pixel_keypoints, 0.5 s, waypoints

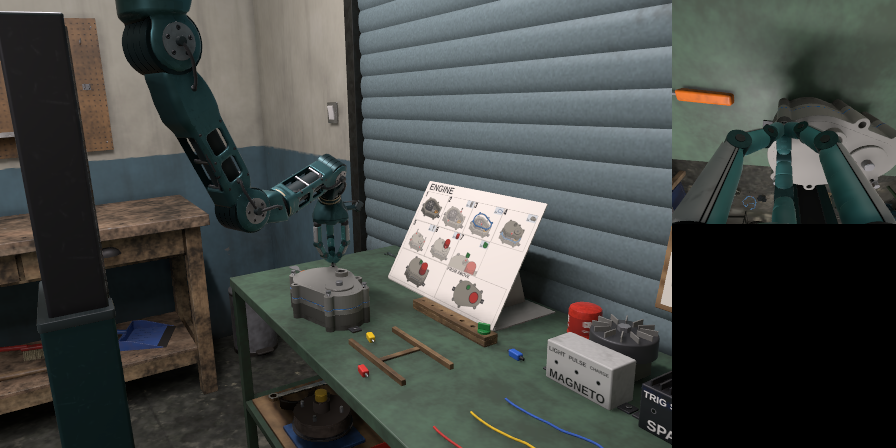R -10 84 1389, 5 97 22, 7 22 -97, 0, tips 0 -8 153, 7 4 154, -5 3 152. Base. Camera 520, -5 -97 -24

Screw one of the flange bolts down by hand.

R494479499492546495500548505t500507496i490494494m507496496 B500500500
